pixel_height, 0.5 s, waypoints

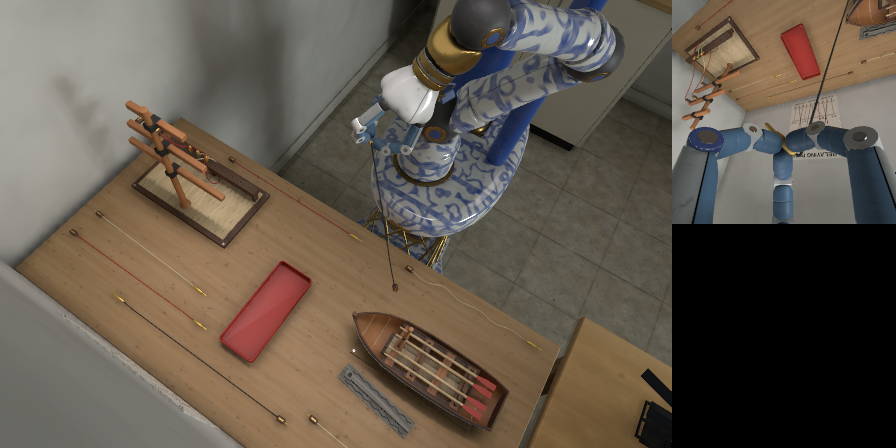R 85 619 482, -48 87 -13, 3 -13 -99, 6, tips 0 -11 131, 10 5 131, -10 5 131. Base. Camera 1152, 5 88 47, 100 -6 0

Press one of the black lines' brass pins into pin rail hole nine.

R380158535511485511494t500500501i494499496m507499496 B500500500
